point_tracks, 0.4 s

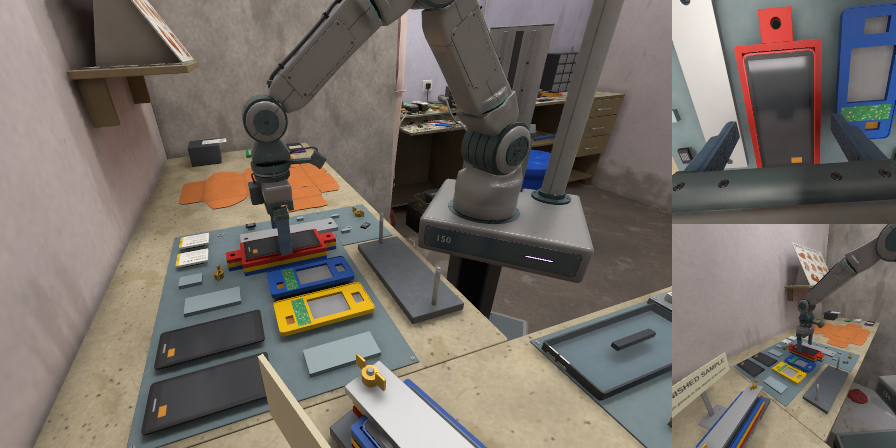R -110 21 648, 4 88 47, 32 43 -84, 99. Base. Camera 371, -4 -88 -47
0: (271.7, 176.2, 0.592)
1: (275.0, 220.5, 0.698)
2: (285.4, 248.1, 0.598)
base: (0.000, 0.000, 0.000)

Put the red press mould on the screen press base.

0: (272.7, 182.3, 0.597)
1: (276.1, 225.4, 0.704)
2: (286.0, 253.6, 0.603)
